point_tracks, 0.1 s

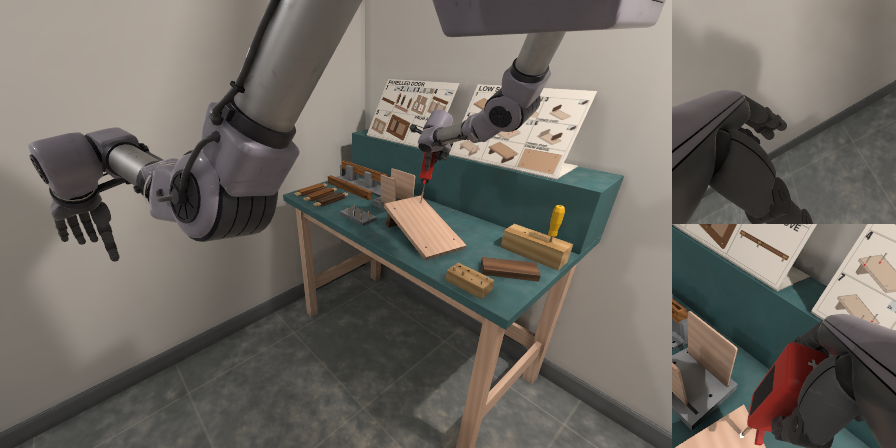R 347 -225 1283, -15 76 64, 58 -45 67, 35, tips 5 21 123, 22 69 125, 5 73 125, -12 43 56, -28 40 51. L -460 41 678, 4 88 47, 70 31 -65, 96, tips 15 12 123, 26 -105 124, 5 -106 125, -16 -106 122, -40 -102 103. Base. Camera 669, -4 -88 -47
0: (437.5, 134.1, 1.207)
1: (423.8, 166.0, 1.265)
2: (429.7, 161.1, 1.302)
3: (0.005, 0.021, 0.123)
4: (0.022, 0.069, 0.125)
5: (0.005, 0.073, 0.125)
6: (-0.012, 0.043, 0.056)
7: (-0.028, 0.040, 0.051)
10: (81.2, 187.5, 0.622)
11: (112.8, 254.2, 0.641)
12: (97.8, 233.9, 0.716)
13: (0.015, 0.012, 0.123)
14: (0.026, -0.105, 0.124)
15: (0.005, -0.106, 0.125)
16: (-0.016, -0.106, 0.122)
17: (-0.040, -0.102, 0.103)
base: (0.000, 0.000, 0.000)

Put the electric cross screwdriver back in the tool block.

0: (437.7, 135.8, 1.207)
1: (424.8, 166.9, 1.270)
2: (429.1, 163.2, 1.297)
3: (0.012, 0.055, 0.113)
4: (0.021, 0.053, 0.120)
5: (0.005, 0.055, 0.120)
10: (81.0, 187.6, 0.622)
11: (112.6, 254.3, 0.641)
12: (97.6, 234.0, 0.716)
